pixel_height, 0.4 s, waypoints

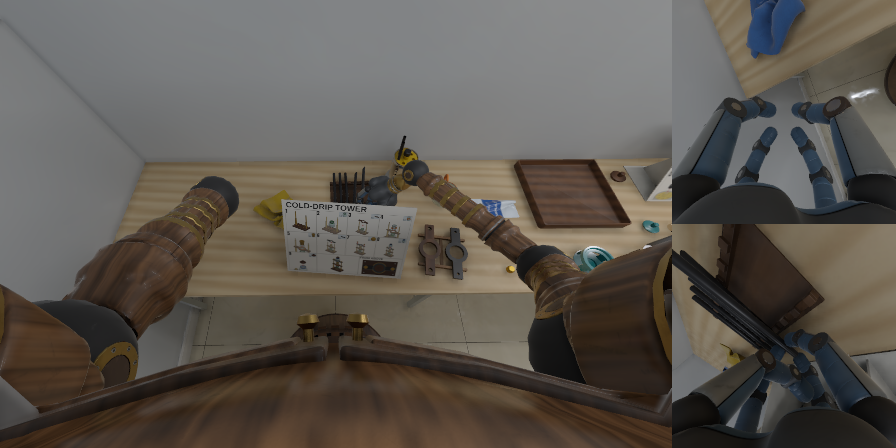R 110 901 542, -50 86 11, -7 8 -99, 0, tips 0 34 120, 14 0 180, 0 35 179, -12 0 180. L -615 739 93, -32 87 36, 92 19 35, 38, tips 0 29 179, 29 0 179, 0 -29 179, -29 0 179. Base. Camera 951, 0 89 45, 100 0 0

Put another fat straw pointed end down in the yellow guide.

R369191151473523524500i491500495m500500500r508500496 L108315212500500500500t500500500i500500500m500500500r500500500 B500500500
